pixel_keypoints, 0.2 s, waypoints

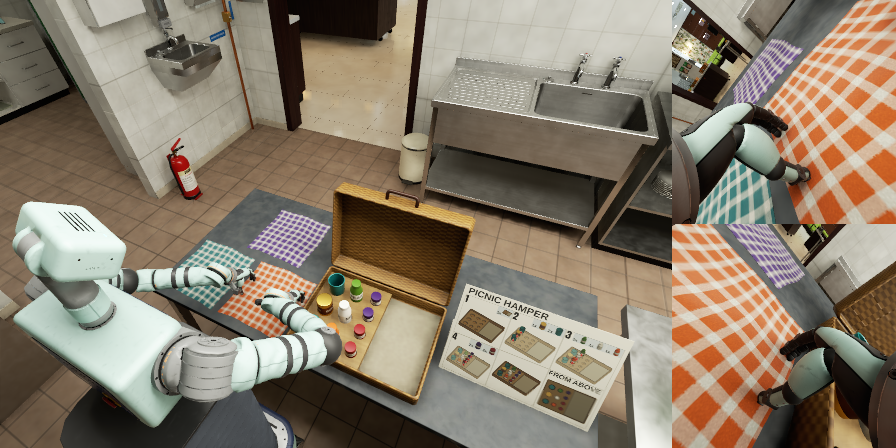R -153 307 1315, 4 71 70, 46 -64 62, 58, tips 13 4 105, 18 75 106, 3 75 105. L -348 242 1395, 5 71 70, -46 64 -62, 58, tips 12 -4 105, 18 -75 106, 3 -74 105. Base. Camera 1944, -5 -71 -70

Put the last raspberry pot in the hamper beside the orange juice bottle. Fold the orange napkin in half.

R454595501451637498464609504t500500500i500500500m500500500 L404563501406600503416581498t501494500i500503500m500502500 B500500500
